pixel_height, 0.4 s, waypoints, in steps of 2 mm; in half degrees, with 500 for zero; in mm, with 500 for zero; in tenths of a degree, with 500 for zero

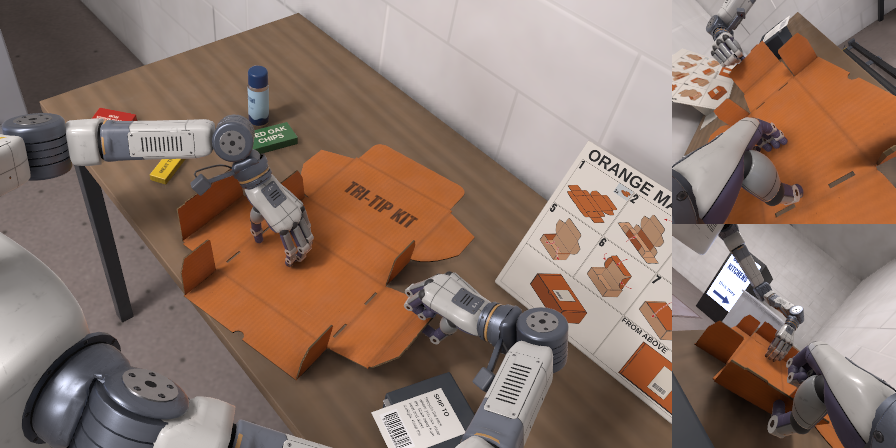R 179 894 643, -44 82 35, -65 -57 51, 12, tips 16 16 107, 21 42 63, 6 43 74, -10 40 66, -22 39 60. L -47 960 828, 1 100 0, -79 1 61, 65, tips 15 -7 124, 21 -85 126, 4 -88 125, -13 -90 122, -28 -91 108. Base. Camera 1798, 5 73 68, 100 -7 0

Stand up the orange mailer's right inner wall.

R384294455514500518499t500500500i500500500m500500499r500500499l501500499 L274249417500500500502t501500500i500497500m500499500r500500500l500500500
